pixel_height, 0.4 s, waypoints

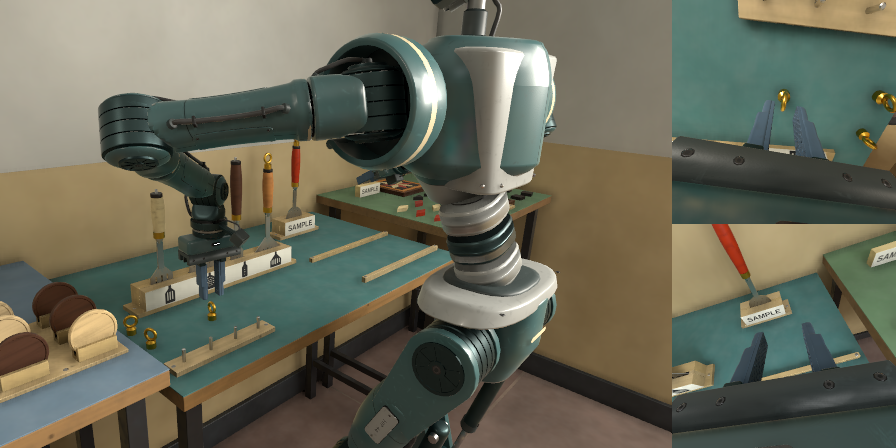R 102 295 1394, -60 50 63, 72 0 69, 42. L -232 438 922, 0 100 0, -75 0 -66, 24. Base. Camera 502, 1 30 95, 100 -4 0

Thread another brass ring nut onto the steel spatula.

L210305029500493500500 B500500500
